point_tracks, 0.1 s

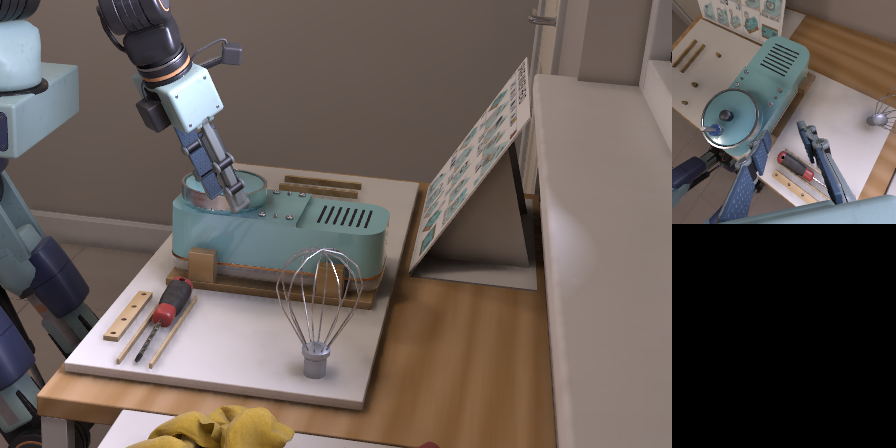R -147 -46 1411, 30 75 59, 61 32 -73, 48. Base. Camera 1366, 6 -93 -35
0: (186.6, 112.7, 1.341)
1: (208.2, 179.8, 1.436)
2: (235.9, 195.4, 1.387)
base: (0.000, 0.000, 0.000)

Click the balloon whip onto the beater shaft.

0: (166.1, 149.4, 1.311)
1: (209.5, 208.2, 1.406)
2: (230.3, 225.7, 1.351)
